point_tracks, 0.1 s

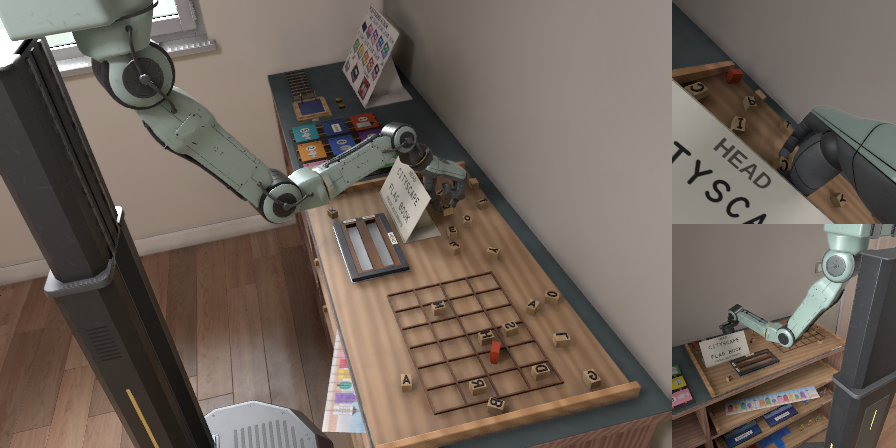R 295 -54 1561, 14 84 52, 95 -26 16, 12, tips 19 33 149, 21 75 150, 8 53 80, -13 49 71. Base. Camera 1802, -12 -80 -58
0: (443.3, 162.5, 1.499)
1: (439.8, 204.3, 1.558)
2: (450.9, 201.3, 1.563)
3: (0.019, 0.033, 0.149)
4: (0.021, 0.075, 0.150)
5: (0.008, 0.053, 0.080)
6: (-0.013, 0.049, 0.071)
base: (0.000, 0.000, 0.000)

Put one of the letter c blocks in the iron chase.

0: (441.4, 147.2, 1.467)
1: (440.0, 190.0, 1.527)
2: (447.1, 188.1, 1.530)
3: (0.020, 0.044, 0.146)
4: (0.023, 0.065, 0.147)
5: (0.008, 0.053, 0.077)
6: (-0.013, 0.050, 0.069)
